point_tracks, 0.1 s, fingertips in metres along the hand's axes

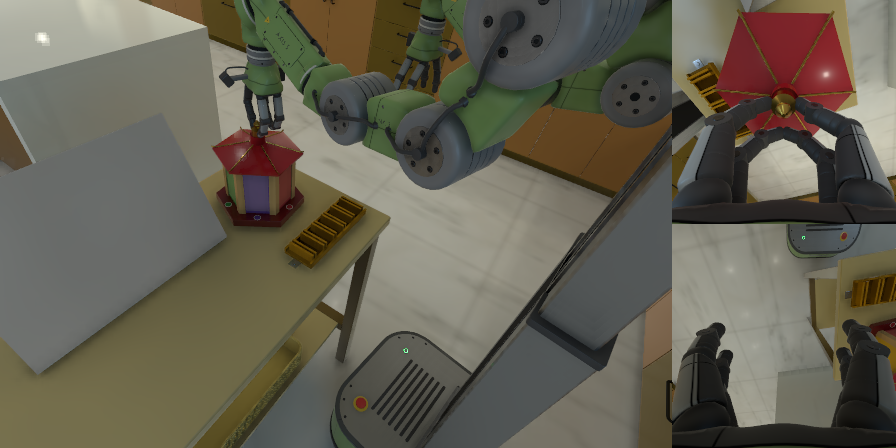R 205 -342 983, -10 72 69, -67 47 -58, 126, tips 18 -74 147, 18 74 147, -18 74 147, -18 -74 147. L -165 -225 870, -10 72 69, -53 -63 58, 21, tips 19 17 146, 18 -19 146, -18 -5 141, -18 4 141. Base. Camera 1480, 10 -71 -69
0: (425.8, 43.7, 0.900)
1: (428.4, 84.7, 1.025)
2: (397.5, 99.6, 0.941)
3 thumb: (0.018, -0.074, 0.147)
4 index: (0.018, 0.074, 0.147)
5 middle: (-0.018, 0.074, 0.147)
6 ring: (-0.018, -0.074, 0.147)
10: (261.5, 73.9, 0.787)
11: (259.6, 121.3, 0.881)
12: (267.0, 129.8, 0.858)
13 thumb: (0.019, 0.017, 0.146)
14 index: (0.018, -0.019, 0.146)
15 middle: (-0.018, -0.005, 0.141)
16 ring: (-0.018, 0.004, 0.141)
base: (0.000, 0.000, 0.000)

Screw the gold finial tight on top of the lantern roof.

0: (425.6, 43.7, 0.900)
1: (428.1, 84.7, 1.025)
2: (397.3, 99.6, 0.940)
10: (262.5, 77.0, 0.786)
11: (263.4, 125.5, 0.877)
12: (265.0, 131.1, 0.860)
13 thumb: (0.018, -0.010, 0.132)
14 index: (0.018, 0.020, 0.125)
15 middle: (-0.018, 0.017, 0.129)
16 ring: (-0.018, -0.018, 0.128)
